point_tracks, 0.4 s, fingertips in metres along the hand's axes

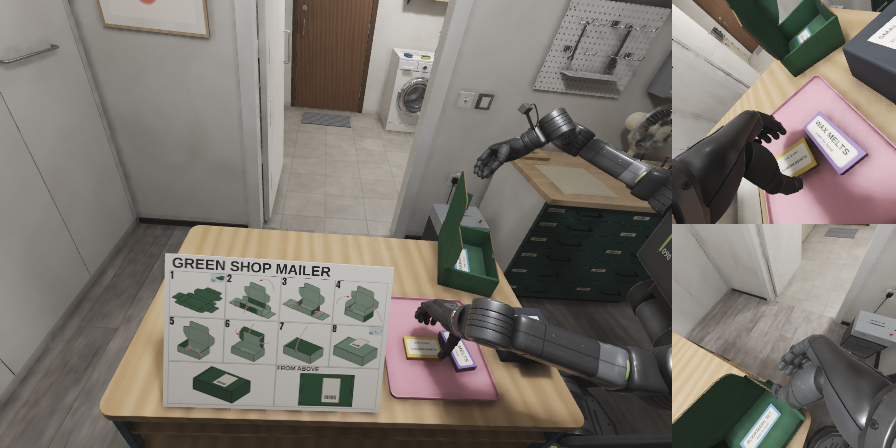R 450 -160 1029, -61 78 12, -23 -32 92, 22, tips 15 29 125, 21 65 125, 4 65 125, -13 66 122, -28 68 110. L 230 257 763, -20 78 60, 3 61 -79, 72, tips 15 -3 125, 21 -90 126, 4 -90 125, -13 -90 121, -27 -89 109. Base. Camera 1564, 10 -79 -61
0: (507.6, 139.4, 1.014)
1: (485.7, 172.3, 1.009)
2: (477.1, 169.9, 1.048)
3 thumb: (0.015, 0.029, 0.125)
4 index: (0.021, 0.065, 0.125)
5 middle: (0.004, 0.065, 0.125)
6 ring: (-0.013, 0.066, 0.122)
7 little: (-0.028, 0.068, 0.110)
10: (458.1, 302.1, 0.691)
11: (441.6, 354.1, 0.727)
12: (430.7, 318.7, 0.799)
13 thumb: (0.015, -0.003, 0.125)
14 index: (0.021, -0.090, 0.126)
15 middle: (0.004, -0.090, 0.125)
16 ring: (-0.013, -0.090, 0.121)
17 little: (-0.027, -0.089, 0.109)
base: (0.000, 0.000, 0.000)

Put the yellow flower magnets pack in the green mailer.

0: (507.7, 139.4, 1.014)
1: (485.7, 172.2, 1.009)
2: (477.2, 169.9, 1.048)
10: (454.8, 307.6, 0.704)
11: (438.7, 358.6, 0.739)
12: (428.2, 323.2, 0.811)
